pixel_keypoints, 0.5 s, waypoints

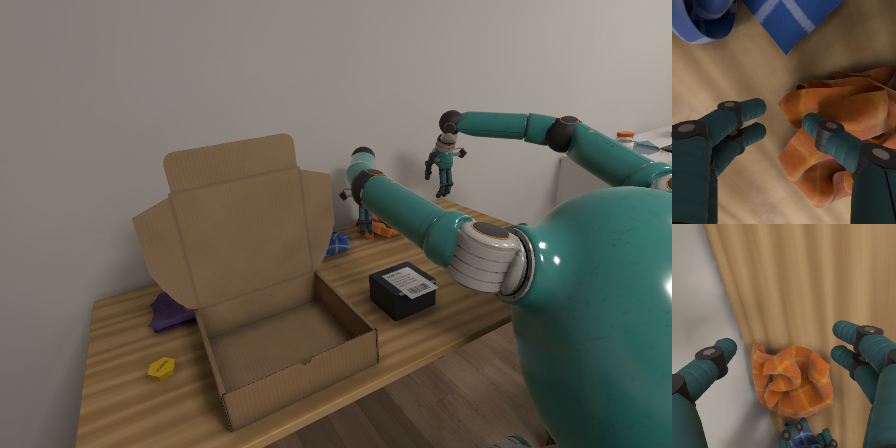R 336 -134 1303, -4 72 70, 31 67 -67, 80, tips 0 -49 146, 12 48 147, -12 48 147. L 104 12 1271, 9 92 39, 13 -40 91, 30, tips 0 24 146, 12 -23 146, -12 -23 146. Base. Camera 1362, -9 -92 -39

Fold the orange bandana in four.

Rt500500500i500500500m500500500 L528464508531509511530520504t500500500i500500500m500500500
